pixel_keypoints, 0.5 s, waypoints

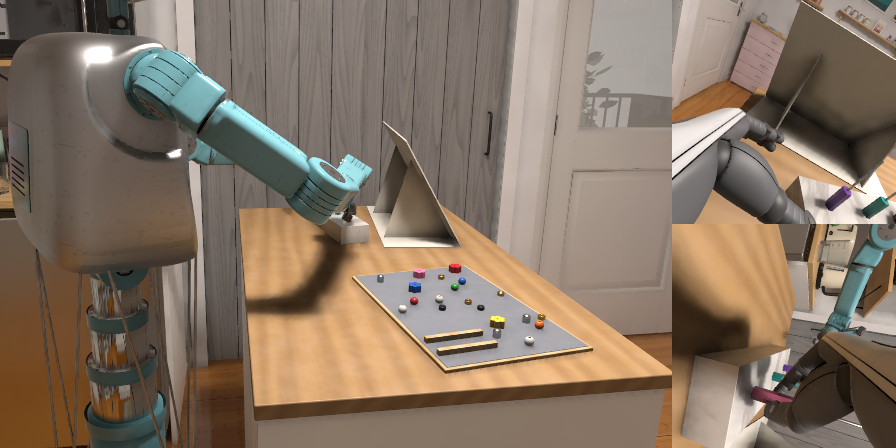R 32 -36 1577, 44 43 79, -80 -21 56, 1, tips 16 36 124, 16 58 125, 7 45 62. L -63 -115 1792, 47 58 -67, -82 2 -57, 96, tips 15 12 123, 21 -106 124, 4 -106 125. Base. Camera 463, 2 -96 -27

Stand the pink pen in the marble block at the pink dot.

R490451502514486503509483501t500510497i501490497m500500500 L460407500t500500500 B499500500
